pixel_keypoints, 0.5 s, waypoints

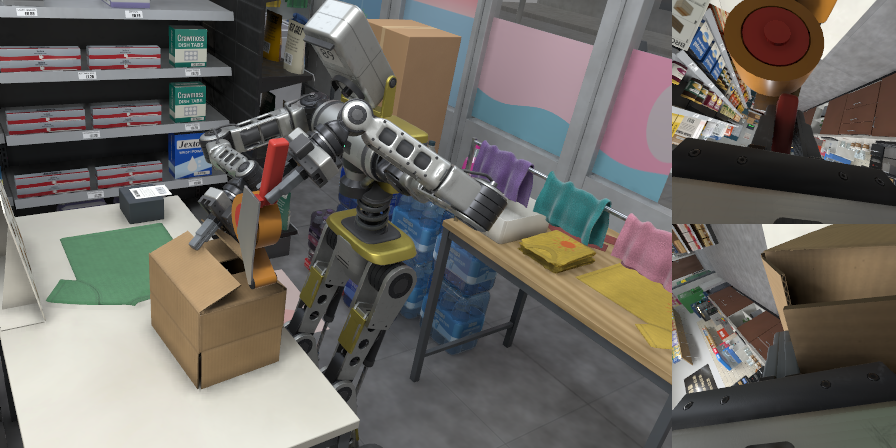R -313 44 1373, -55 75 -37, 37 61 70, 0. L -122 -59 1109, -75 65 -7, 56 58 -59, 22. Base. Camera 956, 12 -88 -46

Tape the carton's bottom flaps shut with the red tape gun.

R395480509360536509365543509 L482386500435454506429445494 B500500500
